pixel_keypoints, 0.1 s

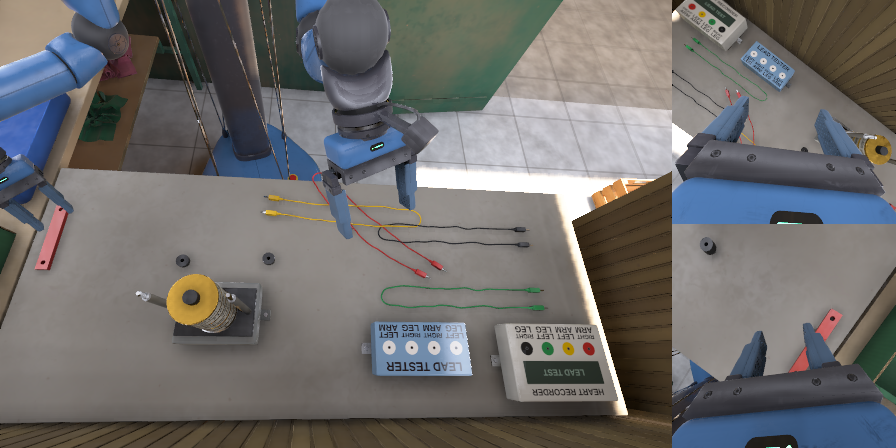R -604 -19 685, 25 67 70, -73 60 -32, 52. L 57 -16 458, 19 80 57, -88 39 -26, 94. Camera 780, 10 -37 -92

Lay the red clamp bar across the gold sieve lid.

R169409540228478510191493520 L528361500
